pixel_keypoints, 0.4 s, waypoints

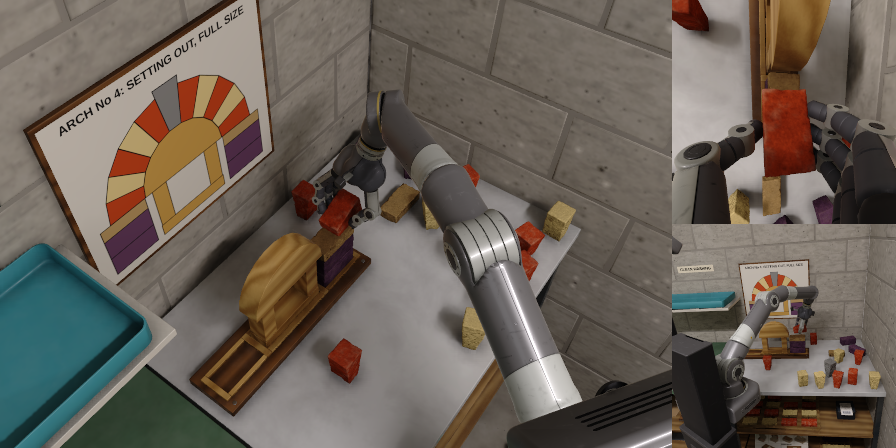R 15 -31 1516, -31 68 67, -75 -60 27, 47, tips 0 -36 175, 30 34 178, 0 34 178, -30 34 178. Base. Camera 1376, -1 -64 -77

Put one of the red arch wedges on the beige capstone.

R515430511503500505486479503t500522494i500490498m500489498r500488498 B500500501
